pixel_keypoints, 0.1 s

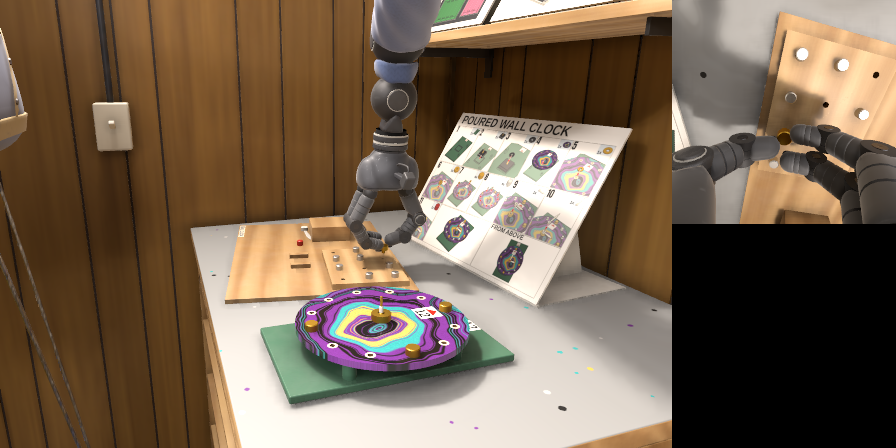R 85 39 956, -4 94 33, -96 6 -29, 4, tips 0 -16 159, 15 15 161, -15 7 159. Camera 337, 0 -96 -27

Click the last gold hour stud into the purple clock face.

R546423456546521457536523459t500504498i500494497m500500500
